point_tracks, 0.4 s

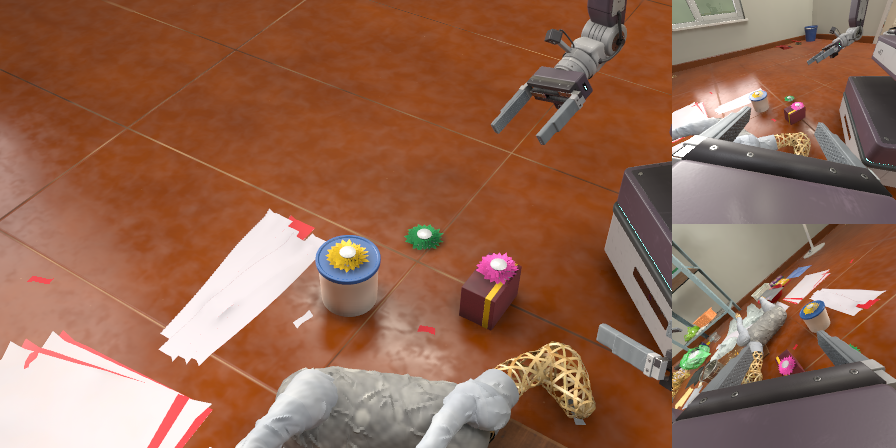R 346 -175 1612, -66 72 -21, -53 -26 81, 110. L 411 146 1154, -39 -28 88, 91 0 40, 110. Camera 1287, -4 -72 -69
0: (558.5, 85.4, 1.637)
1: (544.9, 135.4, 1.560)
2: (495.8, 123.7, 1.665)
10: (710.2, 371.1, 1.049)
11: (677.9, 329.9, 1.181)
12: (603.1, 334.7, 1.128)

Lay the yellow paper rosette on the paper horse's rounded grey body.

0: (556.3, 96.8, 1.656)
1: (542.8, 146.8, 1.578)
2: (494.3, 134.5, 1.683)
10: (705.0, 384.1, 1.067)
11: (673.7, 342.1, 1.198)
12: (599.9, 347.4, 1.146)
